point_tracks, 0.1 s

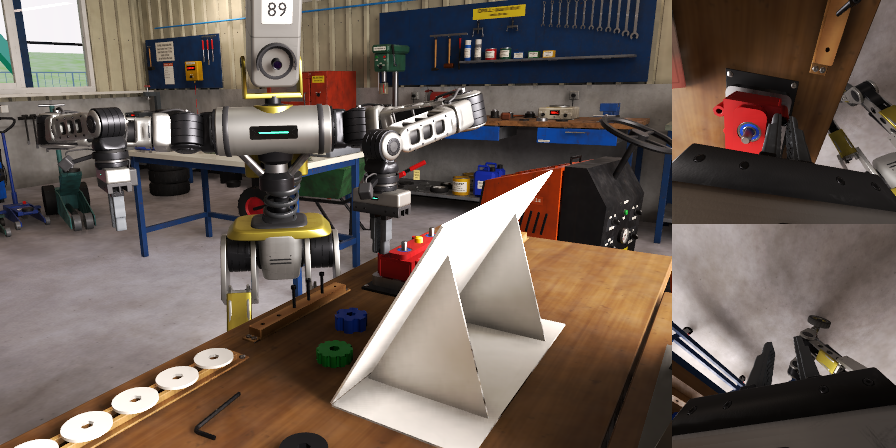R -458 -2 1171, 2 97 24, -53 -19 82, 28. L 92 47 1138, 1 97 25, -78 -15 60, 9. Base. Camera 412, -2 -97 -25
0: (111.0, 165.6, 1.142)
1: (120.4, 224.3, 1.151)
2: (115.6, 220.0, 1.190)
10: (380.4, 188.5, 1.108)
11: (374.2, 244.8, 1.147)
12: (385.9, 247.2, 1.129)
base: (0.000, 0.000, 0.000)

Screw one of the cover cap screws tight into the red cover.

0: (111.0, 165.6, 1.141)
1: (120.4, 224.3, 1.151)
2: (115.6, 220.0, 1.190)
10: (380.4, 189.0, 1.108)
11: (371.2, 244.6, 1.151)
12: (389.0, 248.3, 1.125)
